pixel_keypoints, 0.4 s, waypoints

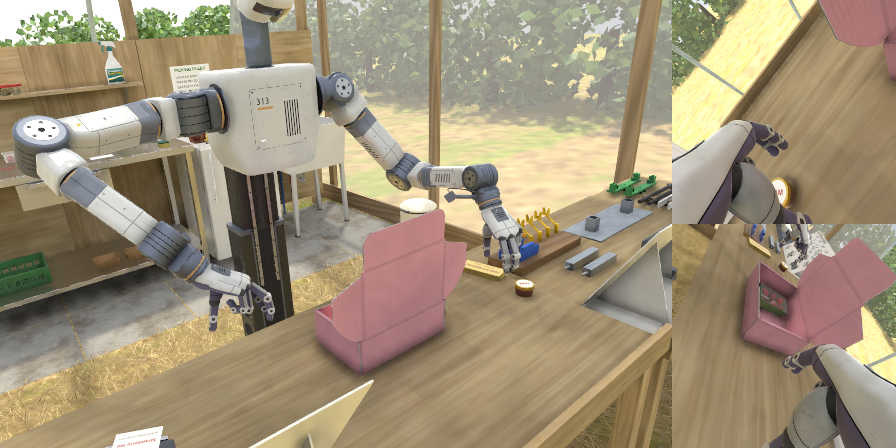R -197 198 989, 17 94 29, 97 -21 12, 96, tips 15 -12 123, 24 104 125, 6 106 125, -10 40 67, -22 39 60. L 422 93 1238, 12 91 39, -31 -34 89, 79, tips 15 0 125, 24 -94 126, 6 -94 125, -10 -40 66, -22 -39 60. Base. Camera 669, -7 -93 -36

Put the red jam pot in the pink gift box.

R392562500t500500500i500502499m500500500r500500500l500500500 L692495501670546500705570504t500500500i500500499m500499500l501500500 B500500500
